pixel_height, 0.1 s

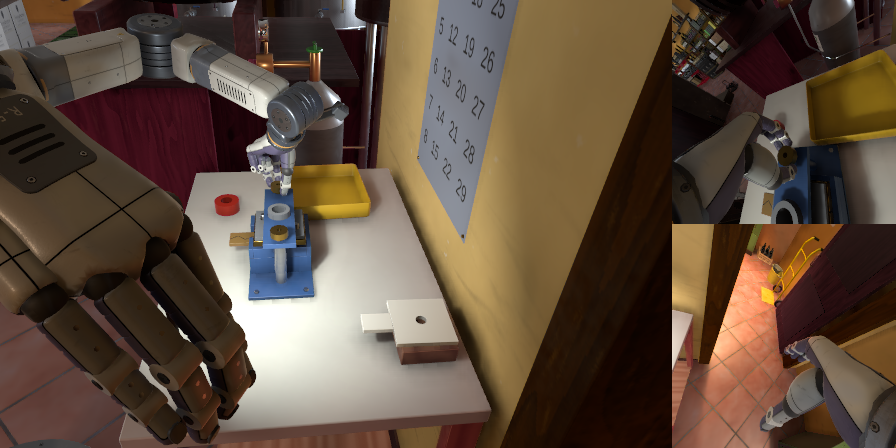R -101 200 177, 0 100 0, 92 0 -38, 96, tips 15 -12 123, 21 106 124, 4 106 125, -13 107 122, -28 104 102. L -103 473 840, 0 100 0, 54 0 -84, 27, tips 14 -25 124, 24 -66 126, 6 -68 125, -10 -43 56, -22 -42 51. Base. Camera 598, 2 56 83, 100 -3 0

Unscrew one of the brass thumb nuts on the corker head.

R138340399 L278183126500559500512t501506500i500493500m500494500r500501503l500501502 B500500500
